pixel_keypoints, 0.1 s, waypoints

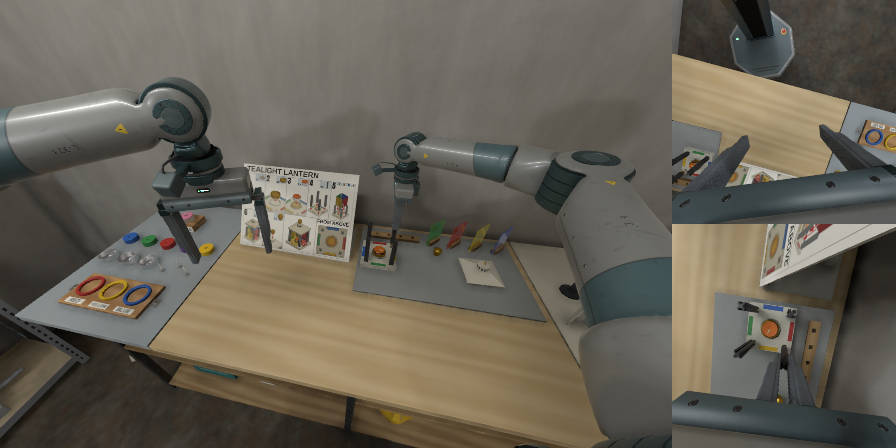R 201 2 779, 0 79 62, 19 -61 77, 13. L -208 54 467, 0 79 62, -98 13 -17, 128. Base. Camera 613, 0 -78 -62

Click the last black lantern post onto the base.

R563457508558506515558500501 L376463500357547500434531500 B500500500
